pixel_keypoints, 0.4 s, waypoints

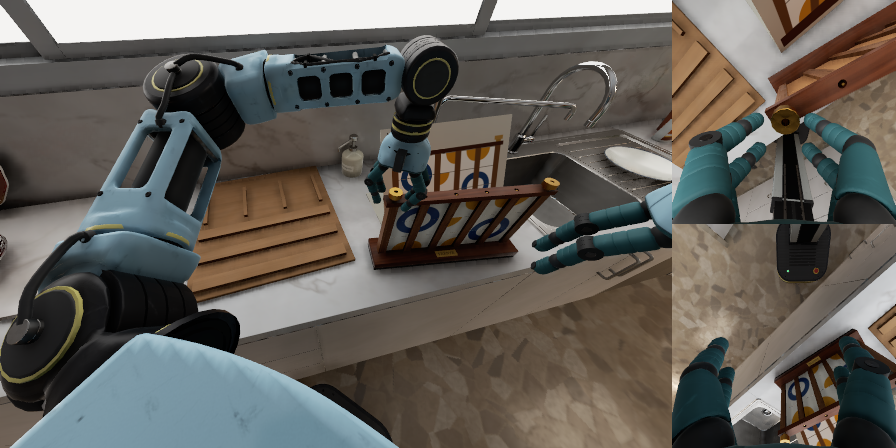R 306 61 248, 0 66 75, -85 -39 35, 112, tips 19 -66 131, 19 66 131, -19 66 131, -19 -66 131. L 118 -57 466, 0 66 75, 91 30 -27, 41, tips 19 28 131, 19 -29 131, -19 -28 131, -19 29 131. Base. Head 32 49. Camera 1480, 0 -66 -75

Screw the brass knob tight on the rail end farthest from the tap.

R898460496858629497708543498i500500500m500500500 L569377499573463501540452498t500500500i500499500m500501500r500499500 B500500500
